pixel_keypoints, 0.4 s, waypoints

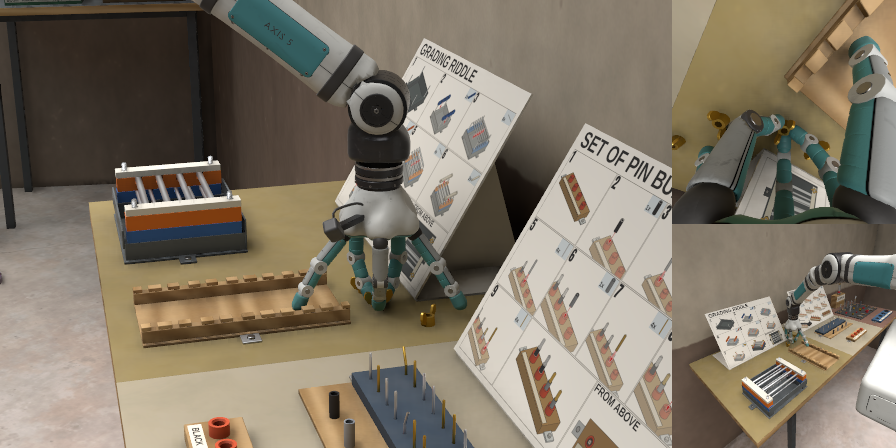R 54 92 1432, 1 94 33, -1 -33 94, 11, tips 0 -12 146, 100 -33 139, 8 11 146, -8 12 146, -100 -33 140. Base. Camera 578, -1 -94 -33

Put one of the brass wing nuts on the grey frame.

R532419499532556502532548495t500510494i490503506m494492495r505492495l506502504 B500501500
